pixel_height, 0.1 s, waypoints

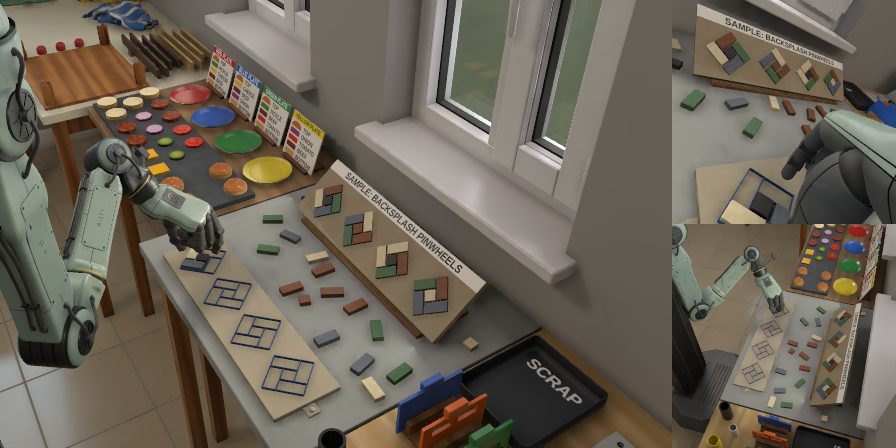R -275 872 1092, 8 99 10, 98 -6 -19, 35, tips 19 18 149, 19 92 150, 8 52 85, -13 49 75. Base. Camera 930, 1 60 80, 100 -1 0

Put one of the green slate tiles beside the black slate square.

R235220063494494502499t500501500i500501500m500500505r500500505 B500500500
